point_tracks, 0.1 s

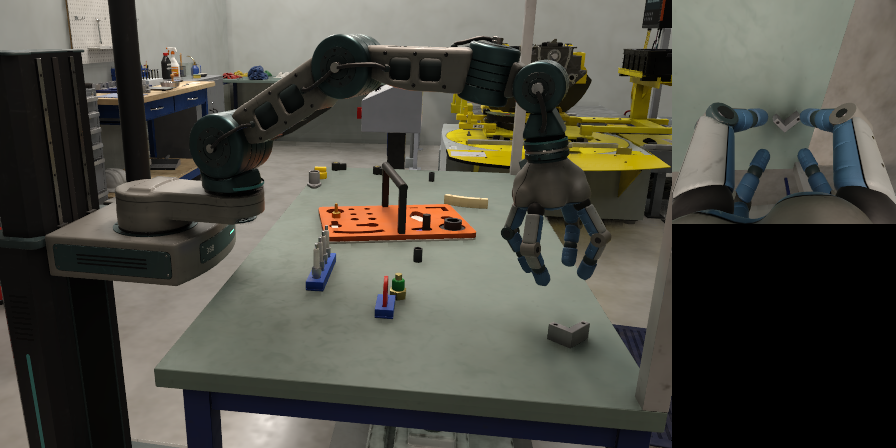R 325 60 895, 16 96 23, 70 5 -71, 64, tips 0 -42 157, 41 0 157, 0 41 158, -42 0 157. Base. Camera 436, 0 -95 -30
0: (548.4, 184.6, 0.867)
1: (528.5, 261.0, 0.924)
2: (582.9, 266.7, 0.865)
3: (0.000, -0.042, 0.157)
4: (0.041, 0.000, 0.157)
5: (0.000, 0.041, 0.158)
6: (-0.042, 0.000, 0.157)
base: (0.000, 0.000, 0.000)

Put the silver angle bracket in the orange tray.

0: (556.3, 189.2, 0.842)
1: (537.9, 267.0, 0.901)
2: (592.0, 274.3, 0.836)
base: (0.000, 0.000, 0.001)
